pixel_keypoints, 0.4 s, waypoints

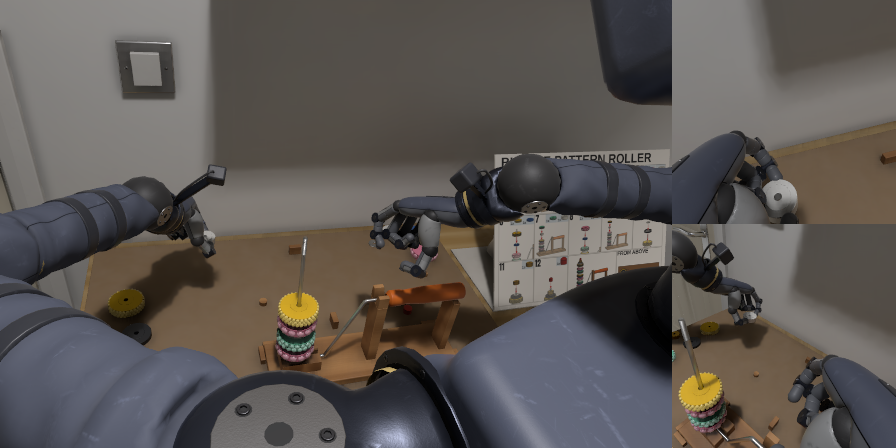R 77 54 731, -48 83 28, -56 -53 63, 26, tips 16 18 106, 16 75 107, 6 44 74, -10 40 66, -21 39 60. L -225 32 887, 31 66 69, 38 58 -72, 18, tips 17 -24 107, 17 -68 108, 6 -45 63, -10 -43 56, -22 -42 51. Base. Camera 670, 11 -81 -58

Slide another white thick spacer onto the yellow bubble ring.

R595450500561568500542540500t499499501i500500500m500500500r500500499l500500500 L351433406390525409390512400t501489495i502513494m500500500r500499500l501500500 B500500500
